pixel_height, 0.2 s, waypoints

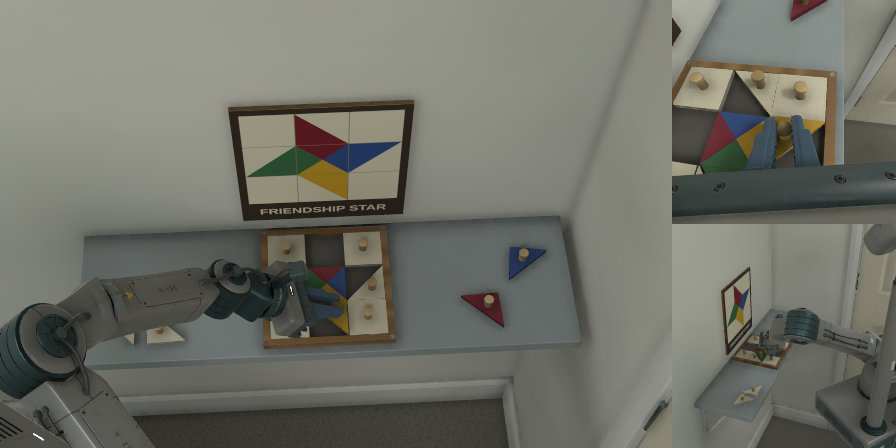R -3 1601 794, 74 64 20, 26 0 -96, 14. Camera 1641, 0 86 51, 100 0 0

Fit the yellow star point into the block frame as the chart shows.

R332306035500500500493
